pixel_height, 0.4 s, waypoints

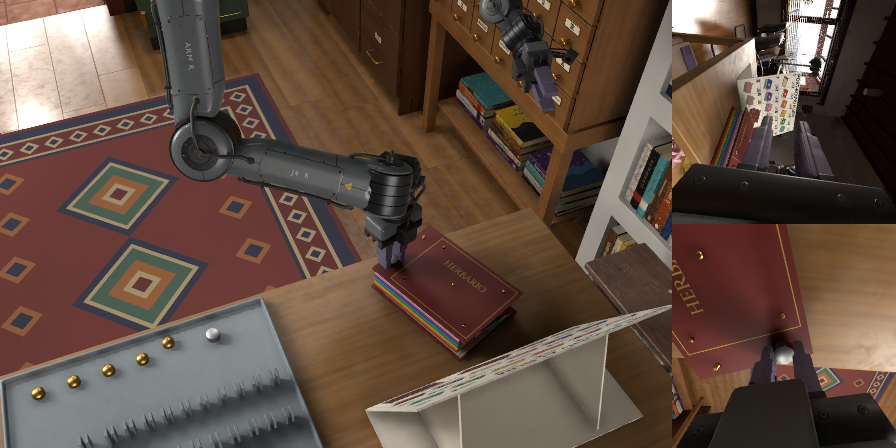R 86 1002 844, 0 100 0, -79 0 -61, 24. L 407 855 1125, 9 8 -99, -9 -99 -9, 29. Base. Camera 1081, -1 73 68, 100 2 0

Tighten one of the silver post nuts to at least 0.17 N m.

R391256077500550500494 L547098225500500500500 B500500500
